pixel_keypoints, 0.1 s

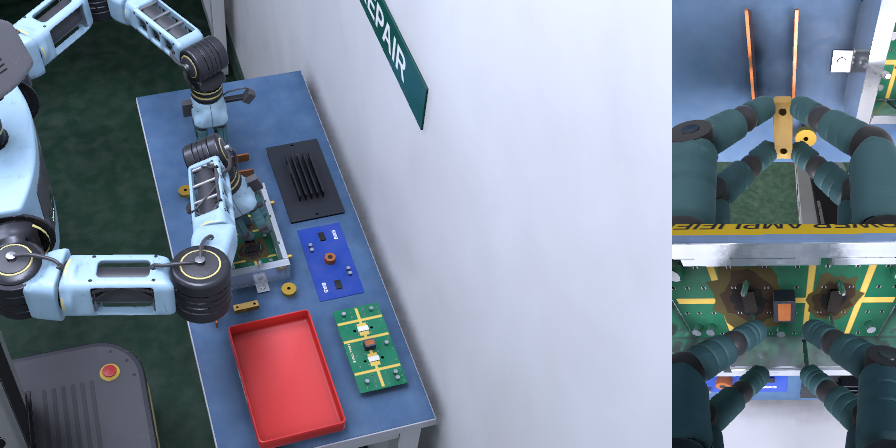R -152 -1 1948, 33 53 79, -27 -74 61, 23, tips 19 -19 131, 19 20 131, -19 20 131, -19 -19 131. L -246 -157 2013, -3 64 77, 27 74 -61, 7, tips 19 11 131, 19 -13 131, -19 -12 131, -19 12 131. Base. Camera 2349, 3 -64 -77

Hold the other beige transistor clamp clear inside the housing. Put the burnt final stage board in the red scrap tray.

R394452505423514506418494504t500500500i500500500m500500501r500500500 L372314500377385501374375499t500487494i500520490m500519491r500483491 B500500500
